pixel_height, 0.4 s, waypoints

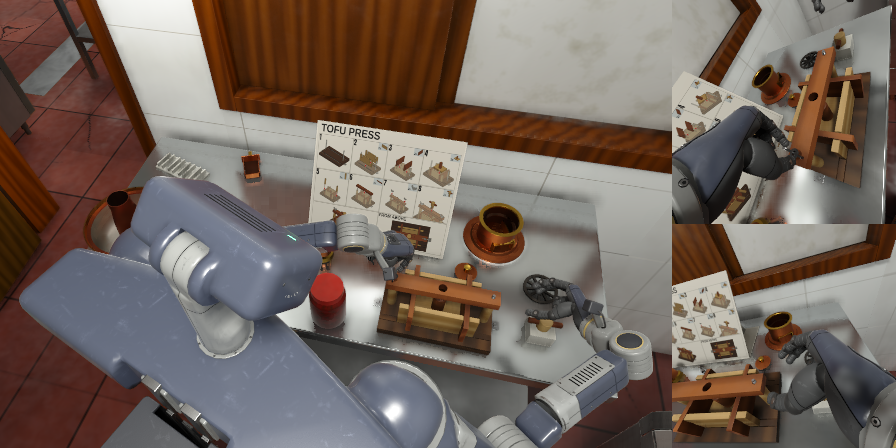R 437 978 537, -67 64 38, 49 0 87, 53, tips 14 12 124, 24 81 126, 6 81 125, -10 40 66, -22 39 59. L 128 1002 635, 0 100 0, -88 0 -48, 6, tips 15 -32 125, 15 -62 125, 6 -44 74, -10 -40 66, -22 -39 60. Base. Camera 1179, -1 79 61, 100 2 0

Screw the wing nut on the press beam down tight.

R535299201500500500501t500499500i500500500m500500500r500500500l500500500 L395269177500430500501t500500500i500500500m500500500r500500500l500500500 B500500500
